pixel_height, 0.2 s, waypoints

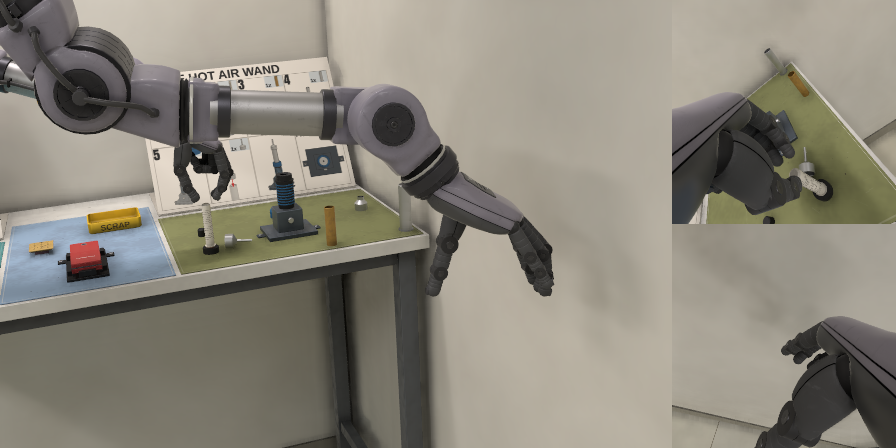R 146 364 895, 0 100 0, 100 0 5, 96, tips 15 -12 123, 26 105 124, 5 106 125, -16 106 122, -40 102 103. L -248 370 1386, 0 100 0, -95 0 -31, 20, tips 15 -31 123, 22 -65 125, 5 -65 125, -11 -40 65, -27 -38 59. Base. Camera 477, -2 30 95, 100 7 0

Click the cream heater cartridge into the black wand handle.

R484281113 L205203088500501500507t500505501i500497500m500498500r500500501l500500501 B500500500
